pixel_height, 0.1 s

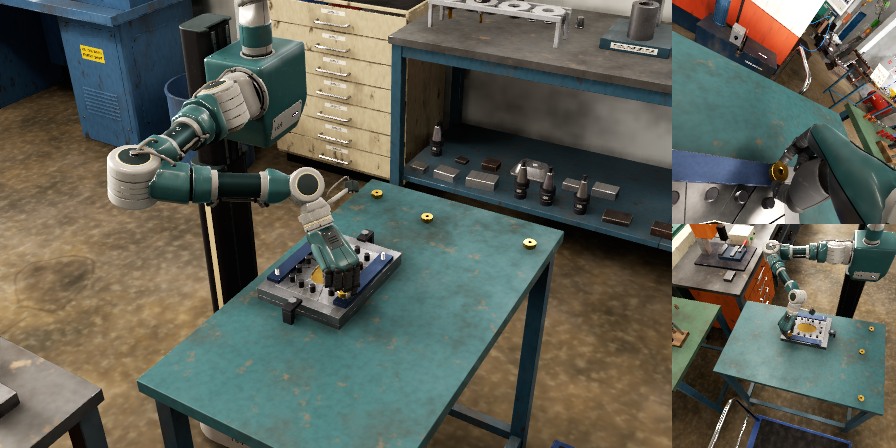R -9 932 1229, 0 100 1, 57 1 -82, 10, tips 14 29 124, 16 65 125, 7 43 71, -10 40 63, -21 39 56. Base. Camera 993, -1 53 85, 100 3 0

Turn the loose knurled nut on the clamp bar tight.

R343288061500558501490t503514496i502484495m500500498r500500498l501500498 B500500500
